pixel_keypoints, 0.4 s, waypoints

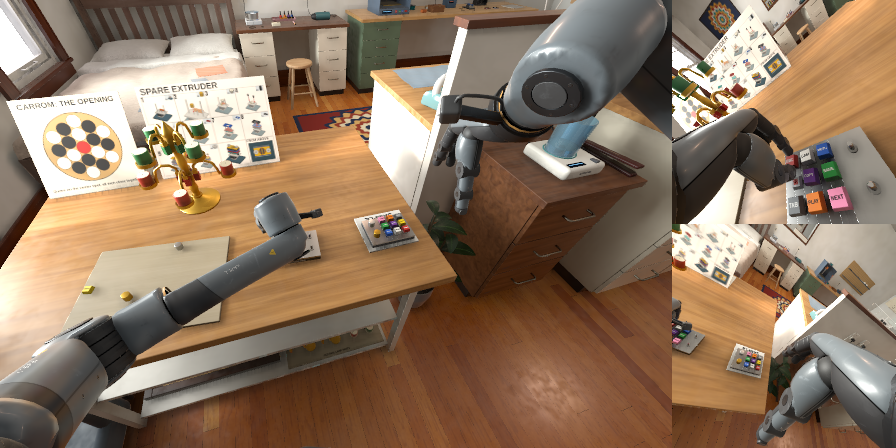R 183 -70 433, 0 70 72, 7 -72 69, 96, tips 17 -13 122, 29 106 123, 6 107 125, -18 107 121. L -162 28 753, -7 66 75, 45 69 -56, 5, tips 16 -30 124, 25 -59 125, 6 -44 72, -13 -40 64. Camera 1405, 0 -69 -72

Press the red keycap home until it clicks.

R644318502624469502607402501 L434464485442519483438505490t501501500i500495500m500500502r500500501
